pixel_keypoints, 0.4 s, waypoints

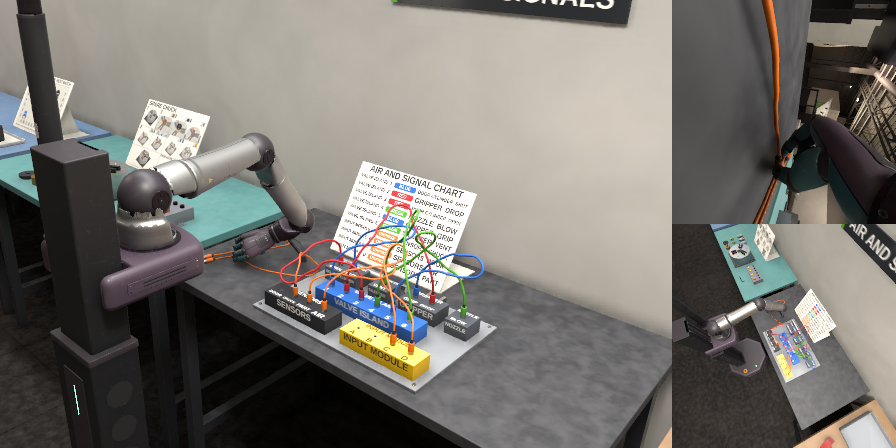R -299 104 2034, -65 32 69, -62 30 -73, 2, tips 15 35 124, 16 59 125, 6 44 69, -10 40 61, -21 39 56. Base. Camera 1726, 2 -92 -40

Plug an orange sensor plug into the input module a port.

R425529499405546497401547501t501511496i502490496m500500494r500501496l500501497 B500501500
